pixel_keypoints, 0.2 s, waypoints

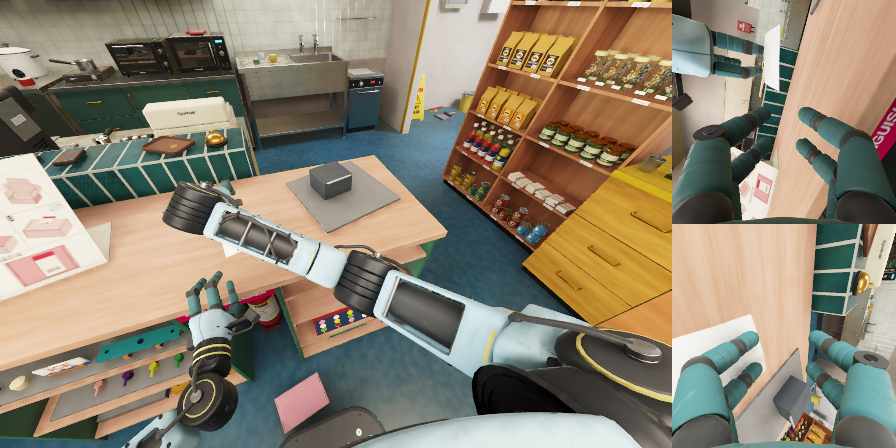R -277 -46 570, -23 -10 97, -19 -97 -14, 47, tips 19 -31 131, 19 31 131, -19 31 131, -19 -31 132. L -268 137 503, -33 -63 70, 23 66 71, 25, tips 19 21 131, 19 -20 131, -19 -20 131, -19 21 131. Base. Head -20 45. Camera 1386, 0 -71 -71

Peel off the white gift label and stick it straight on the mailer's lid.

R377471501394492502388449500t500500500i500500500m500501500r500500500 L401649562401580537389567521t500500500i500500500m500499500r500501500 B500500500
